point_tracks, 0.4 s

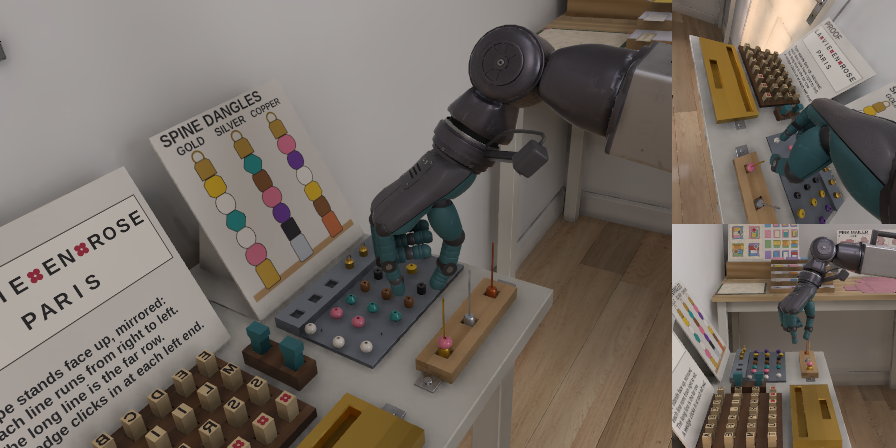R 85 59 646, 16 87 46, -99 17 2, 9, tips 15 29 121, 15 69 123, 6 37 86, -8 31 78, -18 32 70. Base. Camera 1300, -11 -85 -51
0: (404.4, 175.0, 0.591)
1: (430.7, 278.0, 0.646)
2: (403.0, 282.7, 0.647)
3: (0.015, 0.029, 0.121)
4: (0.015, 0.069, 0.123)
5: (0.006, 0.037, 0.086)
6: (-0.008, 0.031, 0.078)
7: (-0.018, 0.032, 0.070)
base: (0.000, 0.000, 0.000)

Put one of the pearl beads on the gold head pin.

0: (352.6, 222.1, 0.635)
1: (380.6, 314.5, 0.690)
2: (356.5, 318.9, 0.690)
3: (0.016, 0.032, 0.120)
4: (0.016, 0.065, 0.122)
